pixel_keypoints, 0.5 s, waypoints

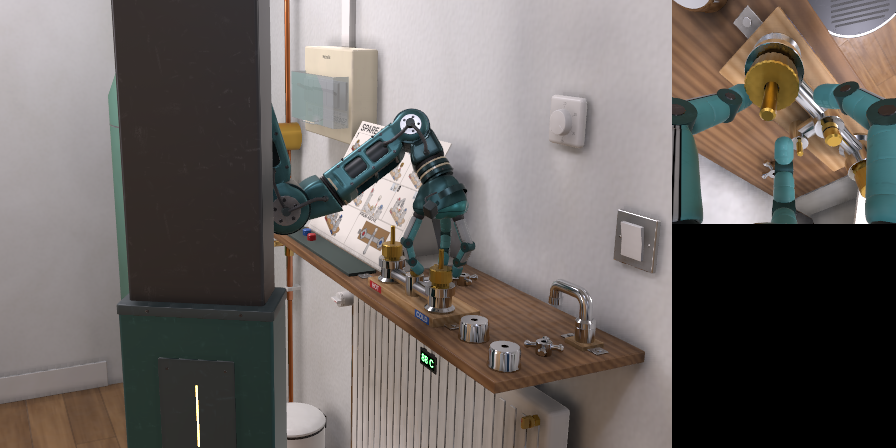R 183 72 1431, 1 97 24, -67 -17 72, 56, tips 0 -37 152, 32 18 152, -31 18 152. Base. Camera 1458, 0 -97 -24

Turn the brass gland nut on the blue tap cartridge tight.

R610473458623582460592568459t500502499i499500500m500501500 B500500500
